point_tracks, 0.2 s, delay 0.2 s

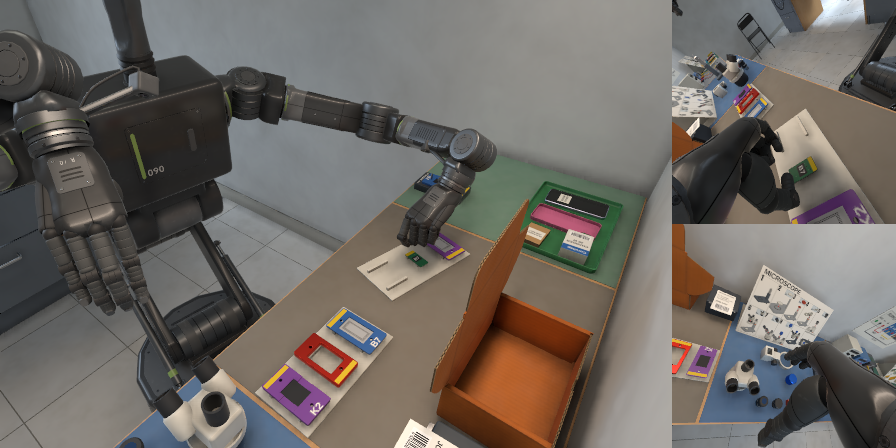R -246 46 494, 2 79 61, 51 52 -68, 96, tips 15 -12 123, 21 106 124, 4 106 125, -13 107 122, -28 104 102. L 180 40 915, 2 79 61, 81 -37 45, 19, tips 16 -23 106, 17 -70 107, 6 -44 73, -10 -40 65, -21 -39 59. Base. Camera 1438, -2 -79 -61
0: (86.2, 174.3, 0.421)
1: (117.2, 235.7, 0.534)
2: (134.2, 293.8, 0.454)
3: (0.015, -0.012, 0.123)
4: (0.021, 0.106, 0.124)
5: (0.004, 0.106, 0.125)
6: (-0.013, 0.107, 0.122)
7: (-0.028, 0.104, 0.102)
10: (424.3, 195.5, 0.841)
11: (424.4, 237.9, 0.924)
12: (411.4, 244.8, 0.906)
13: (0.016, -0.023, 0.106)
14: (0.017, -0.070, 0.107)
15: (0.006, -0.044, 0.073)
16: (-0.010, -0.040, 0.065)
17: (-0.021, -0.039, 0.059)
base: (0.000, 0.000, 0.000)

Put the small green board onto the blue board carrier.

0: (87.0, 173.4, 0.421)
1: (117.8, 235.0, 0.534)
2: (134.9, 292.8, 0.455)
10: (423.2, 203.5, 0.853)
11: (423.4, 244.8, 0.935)
12: (410.5, 251.7, 0.917)
13: (0.017, -0.023, 0.106)
15: (0.006, -0.044, 0.074)
16: (-0.010, -0.040, 0.066)
